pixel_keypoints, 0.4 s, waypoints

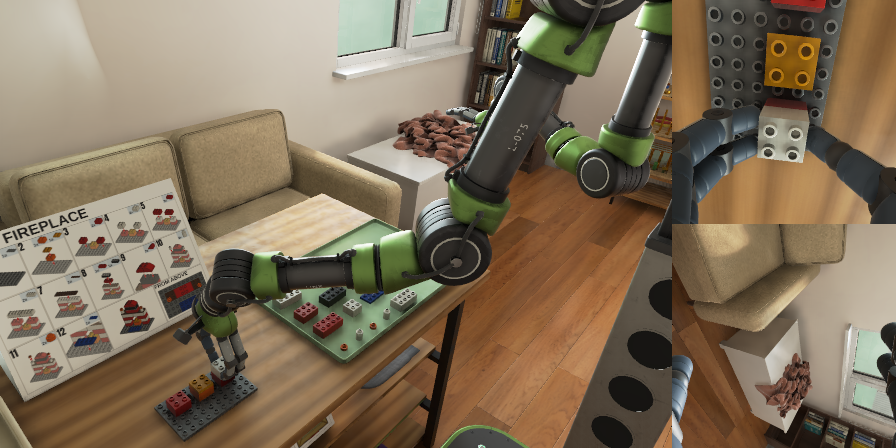R 361 -257 1454, -47 5 88, -30 -95 -10, 126, tips 0 -75 146, 12 74 147, -12 74 147. L -216 264 946, -1 89 45, -74 -31 60, 29, tips 0 22 144, 12 -24 146, -12 -24 146. Base. Camera 751, 4 -87 -50

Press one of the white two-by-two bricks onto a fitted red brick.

R653353499629403499615331499t500500500i500500500m500500500 L384610493381677497400700489t500506501i500496500m500496500 B500500500
